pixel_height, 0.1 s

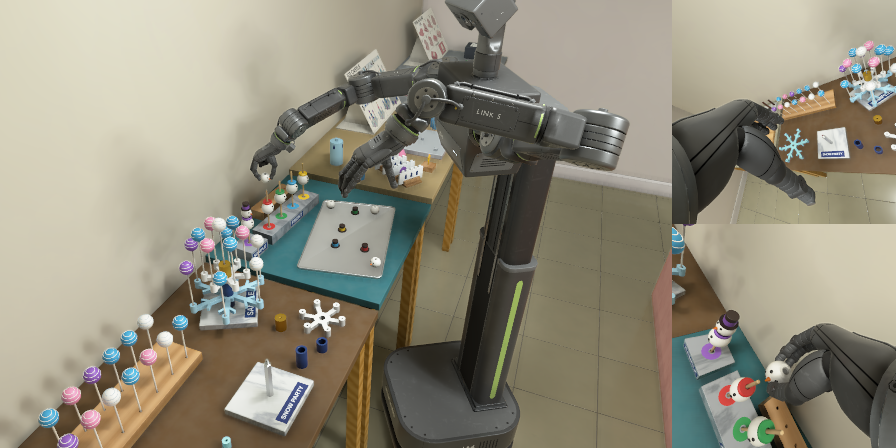R -222 849 1544, 0 100 0, -100 0 -2, 24, tips 13 22 104, 20 58 105, 5 59 105, -9 36 47, -18 35 43. L 66 527 922, 0 100 0, 99 0 16, 81, tips 13 10 103, 18 -89 104, 3 -90 105, -11 -90 102, -24 -88 86. Base. Camera 1058, 0 56 83, 100 0 0

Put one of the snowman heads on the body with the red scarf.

R265177205501495501485t501515495i499493498m500492498r500500500l500500500 L368185532
